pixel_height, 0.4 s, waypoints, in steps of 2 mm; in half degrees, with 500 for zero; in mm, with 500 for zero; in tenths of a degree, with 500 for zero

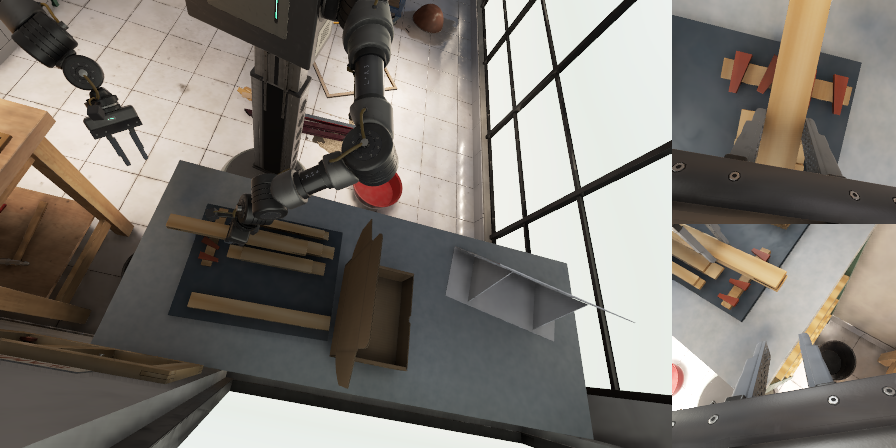R -374 778 481, 37 76 -53, -82 0 -57, 33. L -119 871 325, -37 93 5, 15 0 99, 40. Base. Camera 1803, 20 90 39, 98 -21 0

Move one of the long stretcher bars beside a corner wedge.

R134157513 L213185463500500500461 B500500500
